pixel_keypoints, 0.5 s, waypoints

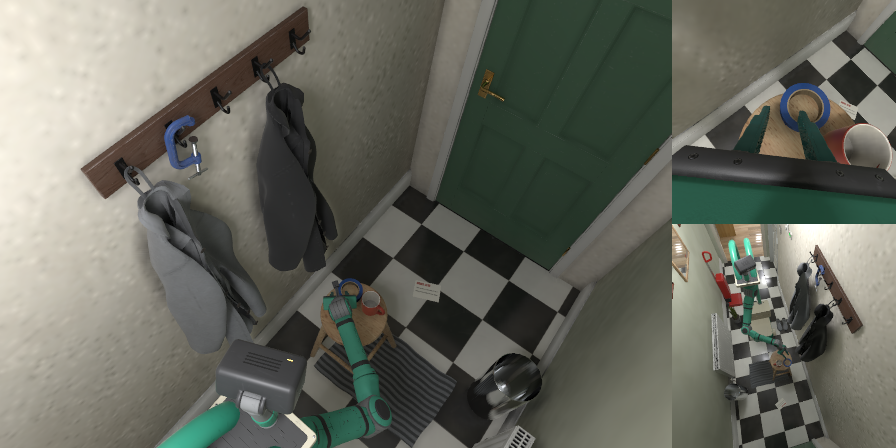R 15 300 1972, 0 -6 100, 100 -5 0, 48. Camera 2482, -1 -51 -86

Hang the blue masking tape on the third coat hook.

R503608541496599539510598538
